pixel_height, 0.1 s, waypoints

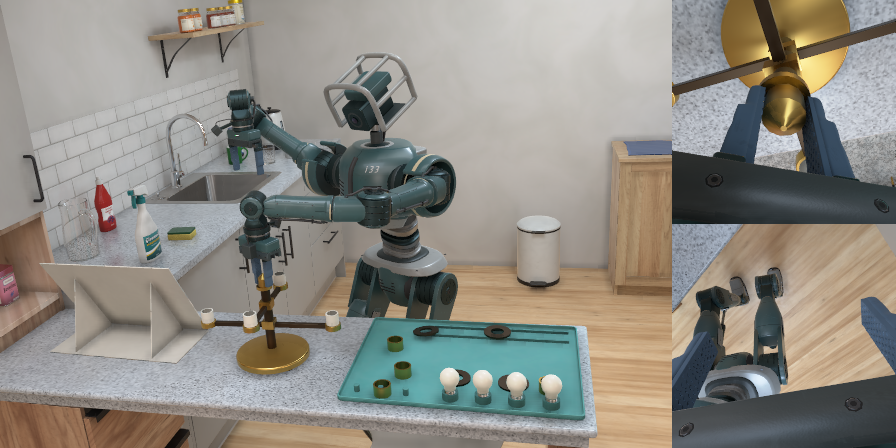R -311 483 2051, 0 100 0, -69 0 72, 110. L -250 695 1667, 0 100 1, 74 1 -67, 29. Base. Camera 920, -3 32 95, 100 9 0

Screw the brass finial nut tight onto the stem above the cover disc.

R247168437 L263279226500527501490 B500500500
